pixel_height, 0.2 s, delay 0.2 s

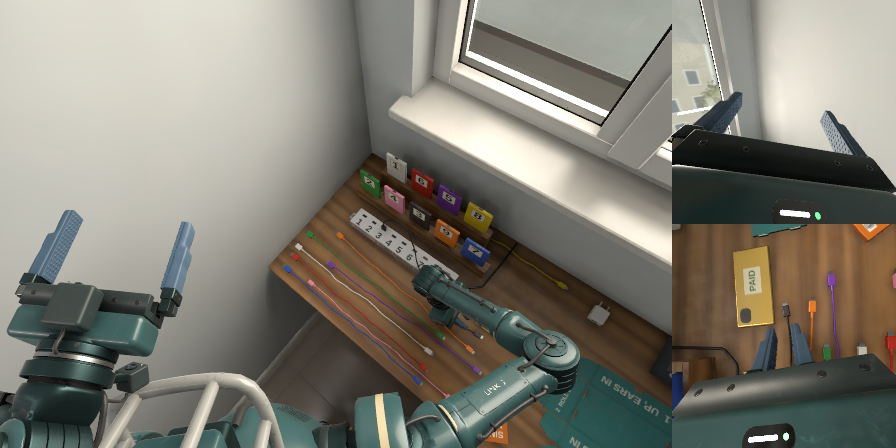R 176 1086 201, 48 83 -30, -53 0 -85, 21. L -273 339 167, 6 11 99, -97 -21 9, 110. Base. Camera 1142, -14 90 42, 99 15 0

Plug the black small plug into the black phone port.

R474330023500502500500 L127229802 B500500500
